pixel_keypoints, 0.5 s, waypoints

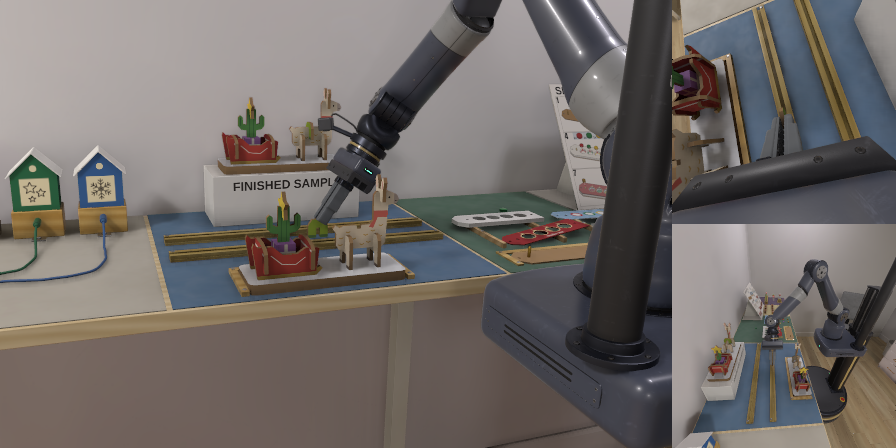R -22 -14 1158, -55 84 5, -33 -27 91, 5. Base. Camera 371, 3 -96 -28

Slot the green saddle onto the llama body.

R531354469489438480487434477 B500500500
